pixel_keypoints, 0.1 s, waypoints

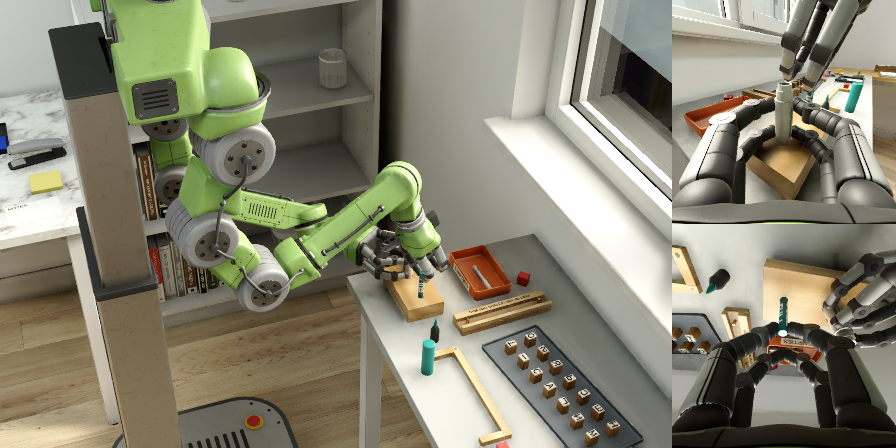R 189 91 1961, 31 64 71, -49 -53 69, 4, tips 18 -11 145, 18 10 145, -18 5 146, -18 -6 146. L 148 83 2032, 81 36 -46, -59 50 -64, 12, tips 19 14 145, 18 -14 146, -18 -14 146, -18 14 145. Base. Camera 1382, -1 -79 -61

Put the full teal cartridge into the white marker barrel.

R578487489595549491590540488t500507497i500490496m500484492r500515493 L522526500567561502571553498t500471483i499542472m499542473r499458470 B500500500
